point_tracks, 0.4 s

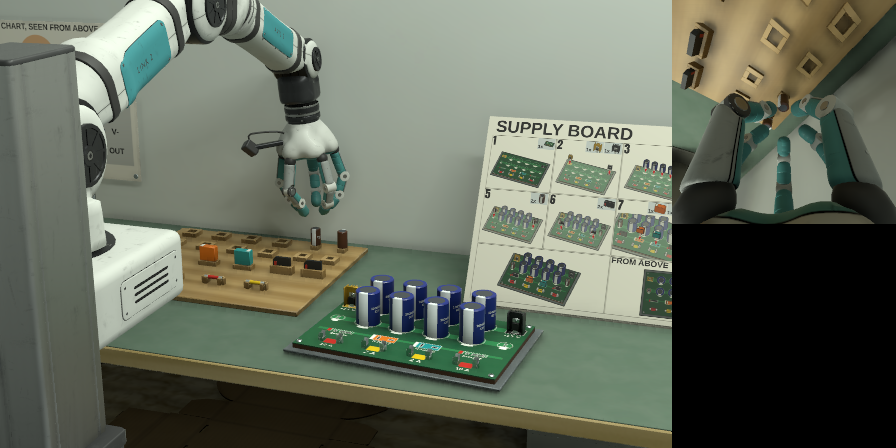R -37 -36 1860, 12 94 32, 63 -32 71, 40, tips 0 -28 146, 26 -9 146, 16 23 147, -17 23 147, -27 -9 146. Base. Camera 607, -1 -96 -30
0: (304.6, 135.7, 1.822)
1: (302.3, 207.8, 1.839)
2: (324.4, 197.3, 1.881)
3: (0.000, -0.028, 0.146)
4: (0.026, -0.009, 0.146)
5: (0.016, 0.023, 0.147)
6: (-0.017, 0.023, 0.147)
7: (-0.027, -0.009, 0.146)
base: (0.000, 0.000, 0.000)

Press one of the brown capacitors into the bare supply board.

0: (304.7, 138.1, 1.824)
1: (302.3, 210.1, 1.841)
2: (324.6, 199.3, 1.884)
3: (0.000, -0.028, 0.147)
4: (0.027, -0.009, 0.147)
5: (0.016, 0.022, 0.146)
6: (-0.017, 0.023, 0.146)
